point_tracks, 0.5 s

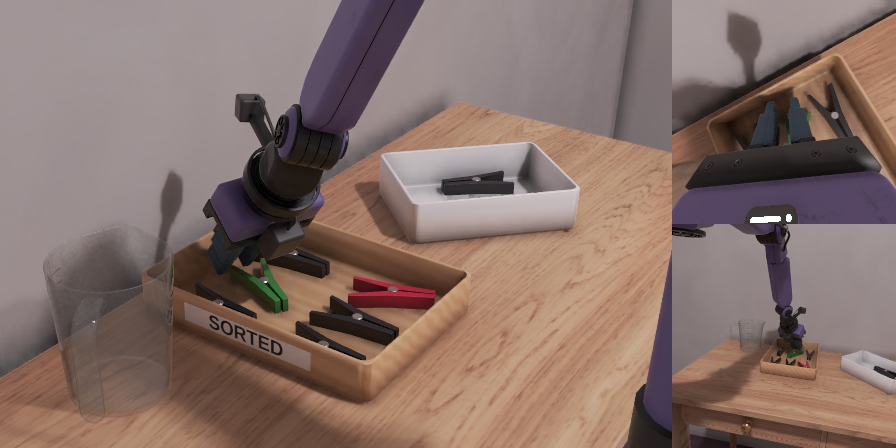R -104 29 1046, -39 47 79, 80 -26 54, 19. Camera 542, 2 -89 -46
0: (271.7, 192.9, 0.951)
1: (214.7, 257.6, 1.036)
2: (247.5, 246.8, 1.057)

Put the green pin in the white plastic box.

0: (271.8, 200.0, 0.955)
1: (214.5, 264.0, 1.039)
2: (247.0, 253.0, 1.060)
